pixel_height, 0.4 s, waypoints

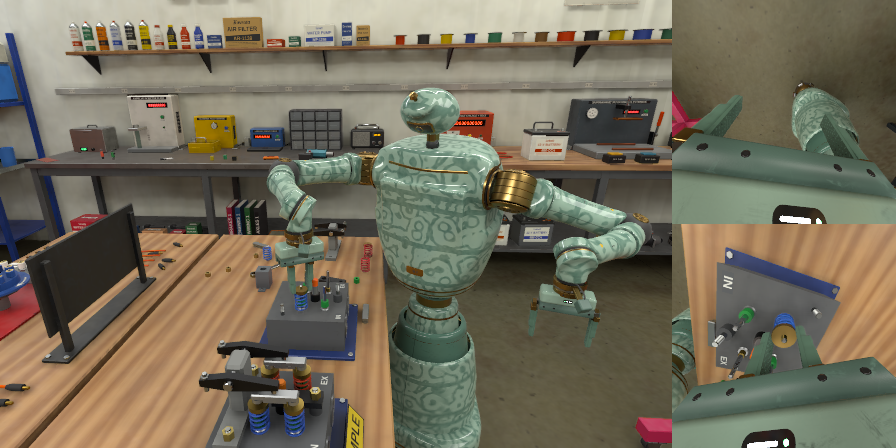R -96 503 911, -1 100 -2, -91 -2 -42, 33. L 530 600 830, 0 100 0, -92 0 38, 110. Base. Camera 661, 0 35 94, 100 1 0

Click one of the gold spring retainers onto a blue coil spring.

R300289146501500500467 L558335060500500500500 B500500500
